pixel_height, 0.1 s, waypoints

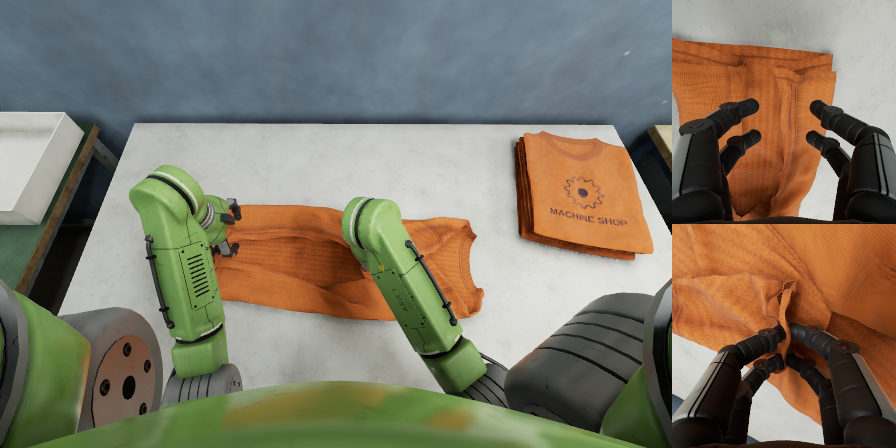R 92 664 264, 15 97 20, -82 24 -53, 0, tips 18 -2 147, 18 10 147, -18 8 148, -18 -7 148. L -241 623 298, 0 97 26, 1 -26 97, 50, tips 18 33 147, 18 -33 147, -18 -33 146, -18 33 147. Base. Head 0 63. Camera 725, 0 89 45, 100 0 0

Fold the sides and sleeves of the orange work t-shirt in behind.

R375252060501493497501t500533476i500454465m500452461r500548461 L227230102501500500501t500500500i500500500m500500500r500500500 B500500500
